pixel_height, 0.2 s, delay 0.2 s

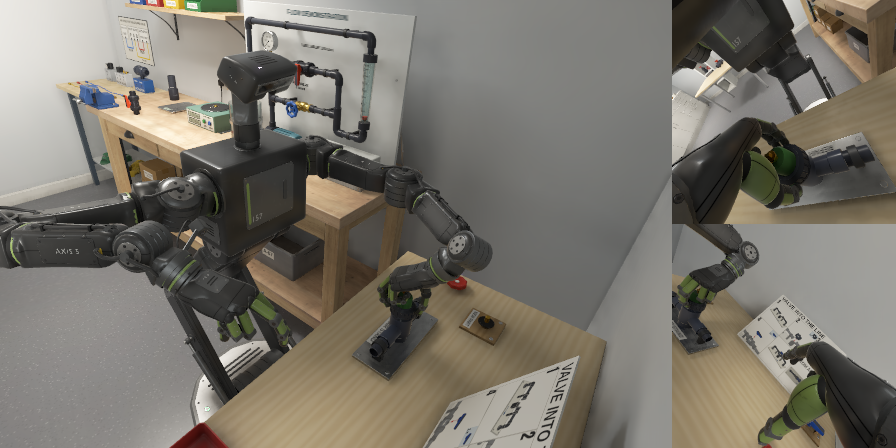R -110 490 449, 33 94 -10, 90 -35 -27, 96, tips 15 -12 123, 24 105 124, 6 106 125, -10 40 66, -21 39 59. L 188 603 660, 0 100 0, 91 0 -42, 56, tips 15 -10 124, 24 -82 125, 6 -82 125, -10 -40 66, -21 -39 60. Base. Camera 713, 3 51 86, 100 -5 0

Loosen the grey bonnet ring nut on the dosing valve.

R252334223t500500500i499500500m500500500r500500500l500500500 L403304110500500500483t501481498i499508500m500507498r500500497l500500498 B500500500
